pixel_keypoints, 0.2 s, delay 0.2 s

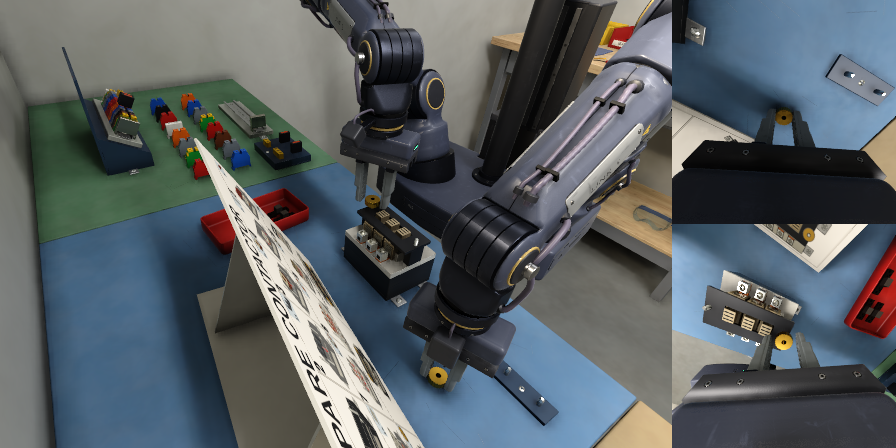R 62 -46 651, -5 79 61, -88 -32 34, 34. L 136 195 508, -5 79 61, 81 39 -43, 24. Camera 479, 5 -79 -61

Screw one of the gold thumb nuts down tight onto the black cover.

R544358499547461508524454491 L624632501615733503588708499
